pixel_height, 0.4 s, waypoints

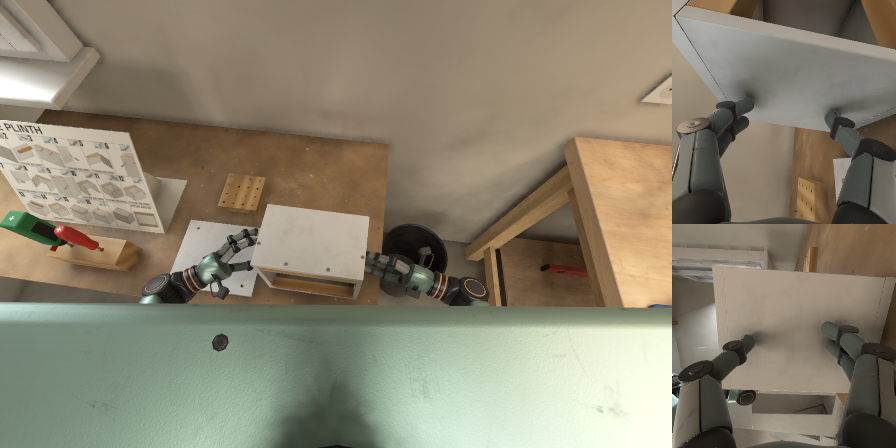R 84 651 208, -93 1 38, 4 100 8, 76, tips 0 -41 145, 12 48 147, -12 56 147. L -190 653 244, 87 1 50, 6 99 -12, 82, tips 0 55 145, 12 -40 146, -12 -48 147. Base. Camera 773, 0 91 42, 100 0 0

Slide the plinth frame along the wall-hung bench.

R367246139474500503507t500487501i500500500m500489500 L266233139475502504496t500490500i500488502m500500500 B500500500
